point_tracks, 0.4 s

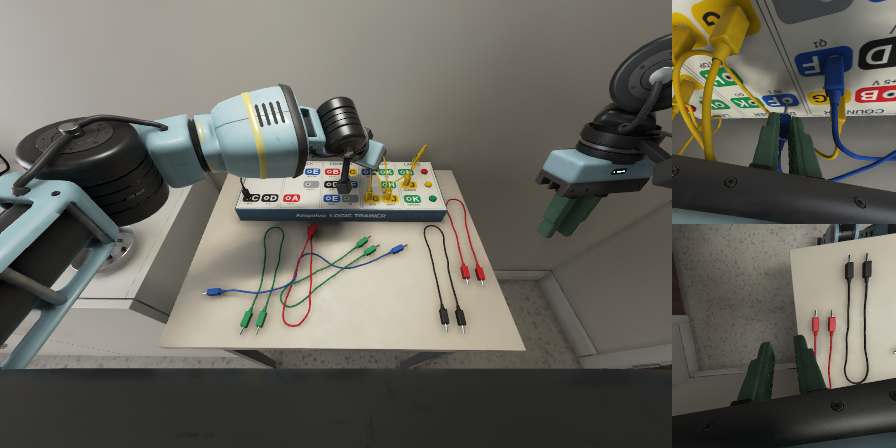R 350 6 374, 3 80 60, -100 8 -5, 22. L 74 -152 582, 32 2 95, -86 -41 30, 11. Base. Head 0 54. Camera 1264, 0 -59 -81
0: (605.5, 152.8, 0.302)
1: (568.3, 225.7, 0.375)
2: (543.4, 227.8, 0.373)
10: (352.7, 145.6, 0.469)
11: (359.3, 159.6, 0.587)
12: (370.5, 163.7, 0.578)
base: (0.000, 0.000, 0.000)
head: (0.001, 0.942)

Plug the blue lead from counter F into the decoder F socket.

0: (605.5, 153.0, 0.302)
1: (568.2, 225.9, 0.375)
2: (543.4, 228.0, 0.373)
10: (352.3, 149.4, 0.477)
11: (360.8, 163.2, 0.594)
12: (368.0, 165.9, 0.588)
